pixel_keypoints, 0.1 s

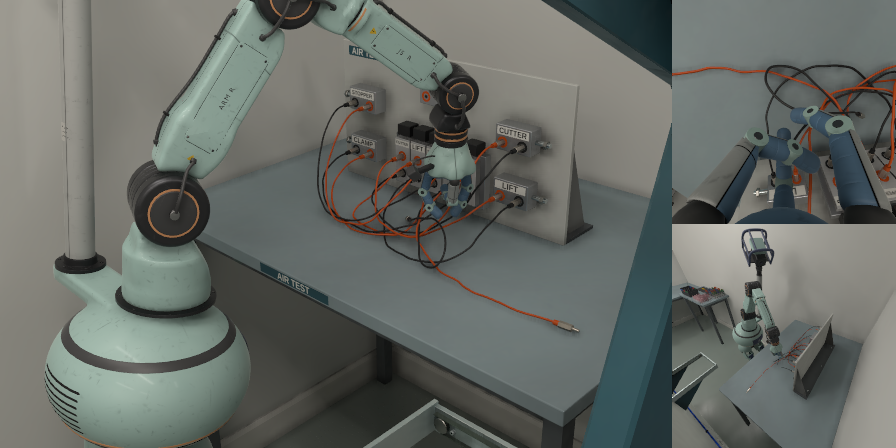R 211 -21 1587, 3 86 52, -13 -51 85, 26, tips 0 28 103, 15 8 146, -15 9 146. Base. Camera 778, -4 -90 -43

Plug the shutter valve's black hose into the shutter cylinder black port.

R610411508611503510604487506t500500500i500500500m500500500 B500500500
